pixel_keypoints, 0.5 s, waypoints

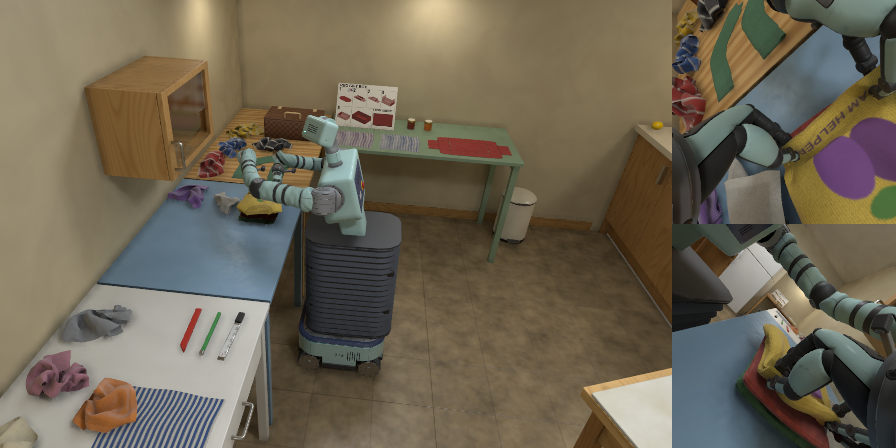R -298 -153 2388, -9 99 8, -6 7 -100, 3, tips 13 22 104, 18 37 104, 3 38 105. L -423 -162 2393, -1 98 19, 10 19 -98, 1, tips 12 -28 105, 18 -41 105, 3 -42 106. Base. Camera 1227, 5 -84 -54

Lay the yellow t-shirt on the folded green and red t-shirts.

R442415502442451509440451495t499491501i500528501m500527500 L415413502415450494417448510t501516499i500475499m501477499 B500500500
